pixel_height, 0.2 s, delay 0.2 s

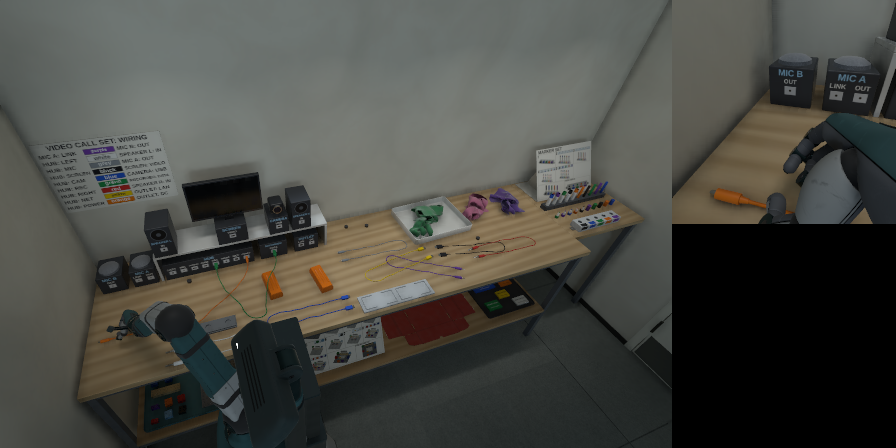R -781 1239 776, -62 77 -17, -26 0 97, 14, tips 17 26 107, 17 67 108, 7 44 74. Base. Camera 1282, 2 66 75, 100 -3 0

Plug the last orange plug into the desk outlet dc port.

R112333034500497500501t500499500i500500500m500500499 B500500500
